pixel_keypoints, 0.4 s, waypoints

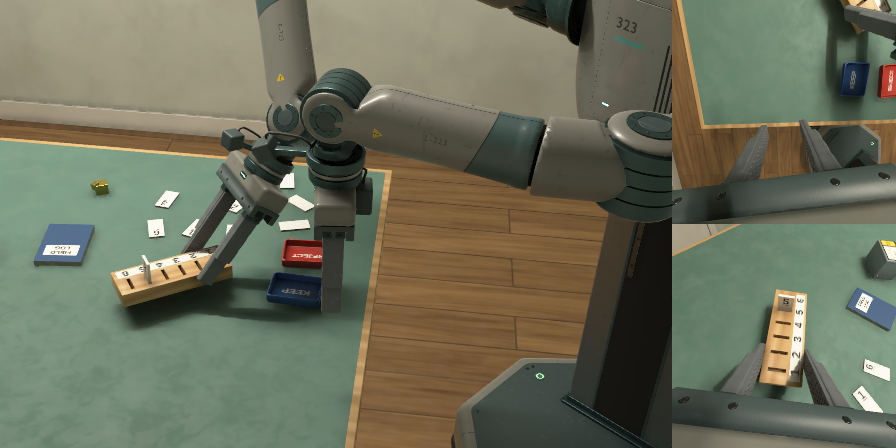R -204 58 1443, -57 80 20, -45 -50 74, 60. L -6 82 1232, -3 83 56, 0 -56 83, 50. Camera 1706, 3 -83 -56

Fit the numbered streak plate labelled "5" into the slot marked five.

R389465513343568525342529523 L497477500494569500494619500
